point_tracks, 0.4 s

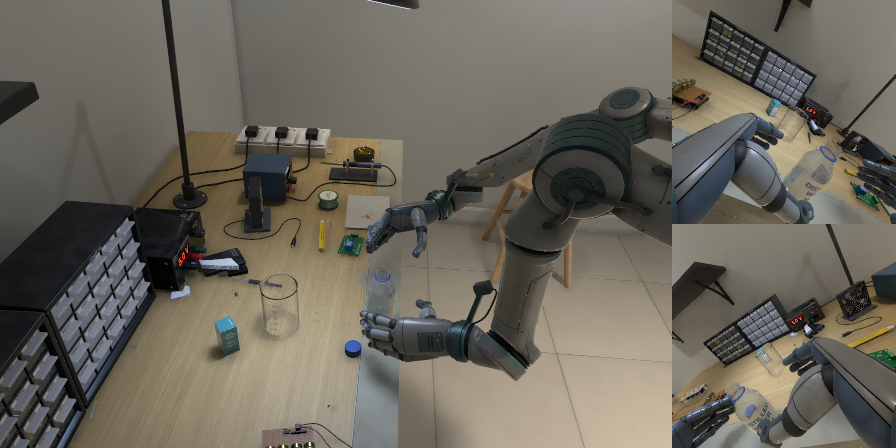R 113 44 1076, -32 77 -55, -94 -19 29, 80, tips 15 0 122, 21 95 122, 3 95 123, -12 96 120, -28 94 102. L 102 155 967, -28 -19 94, 95 -18 25, 92, tips 15 6 122, 21 -101 120, 4 -101 123, -13 -101 119, -28 -99 100. Camera 760, 0 -82 -57
0: (407.2, 199.9, 1.142)
1: (416.8, 250.4, 1.062)
2: (367.9, 240.4, 1.091)
3: (0.015, 0.000, 0.122)
4: (0.021, 0.095, 0.122)
5: (0.003, 0.095, 0.123)
6: (-0.012, 0.096, 0.120)
7: (-0.028, 0.094, 0.102)
10: (421.3, 336.4, 0.854)
11: (421.0, 303.6, 0.981)
12: (362.5, 317.3, 0.953)
13: (0.015, 0.006, 0.122)
14: (0.021, -0.101, 0.120)
15: (0.004, -0.101, 0.123)
16: (-0.013, -0.101, 0.119)
17: (-0.028, -0.099, 0.100)

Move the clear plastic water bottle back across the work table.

0: (407.1, 199.9, 1.142)
1: (416.8, 250.4, 1.062)
2: (367.7, 240.3, 1.091)
10: (407.2, 321.0, 0.900)
11: (405.8, 292.4, 1.025)
12: (355.7, 303.7, 1.001)
13: (0.015, -0.003, 0.122)
14: (0.021, -0.097, 0.120)
15: (0.004, -0.097, 0.123)
16: (-0.013, -0.096, 0.119)
17: (-0.028, -0.096, 0.102)
